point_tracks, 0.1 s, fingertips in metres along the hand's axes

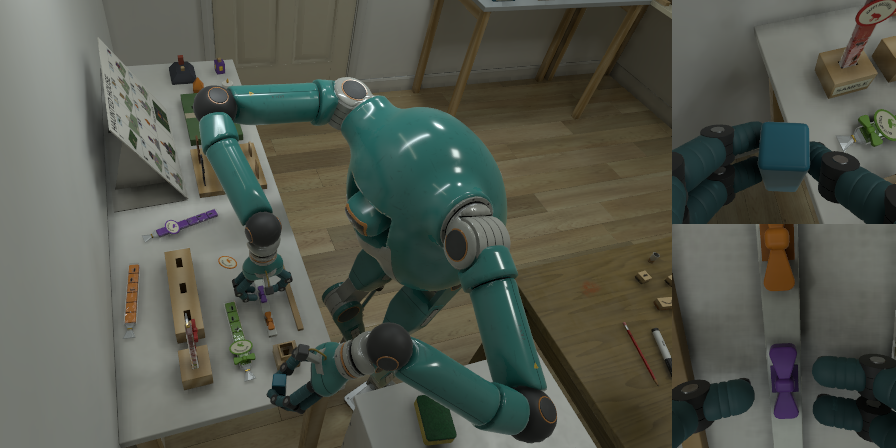R -174 165 1213, -11 66 74, -94 16 -29, 30, tips 0 -24 130, 12 23 131, -12 23 131. L -98 285 906, -77 41 48, 3 -74 67, 17, tips 0 17 145, 12 -17 146, -12 -17 146. Base. Camera 1040, 11 -67 -74
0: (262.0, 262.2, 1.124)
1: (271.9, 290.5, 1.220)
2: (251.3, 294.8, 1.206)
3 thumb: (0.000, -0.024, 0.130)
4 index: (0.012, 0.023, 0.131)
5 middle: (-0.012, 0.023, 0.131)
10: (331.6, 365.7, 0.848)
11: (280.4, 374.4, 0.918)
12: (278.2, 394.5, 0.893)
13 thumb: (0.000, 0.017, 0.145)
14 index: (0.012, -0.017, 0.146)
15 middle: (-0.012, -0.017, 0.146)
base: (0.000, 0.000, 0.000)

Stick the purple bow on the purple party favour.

0: (262.0, 263.2, 1.127)
1: (272.0, 291.5, 1.223)
2: (251.3, 295.7, 1.209)
3 thumb: (0.000, -0.025, 0.130)
4 index: (0.012, 0.023, 0.130)
5 middle: (-0.012, 0.023, 0.130)
10: (331.7, 365.7, 0.848)
11: (280.0, 378.3, 0.913)
12: (278.7, 390.5, 0.898)
13 thumb: (0.000, -0.010, 0.131)
14 index: (0.012, 0.005, 0.137)
15 middle: (-0.012, 0.007, 0.134)
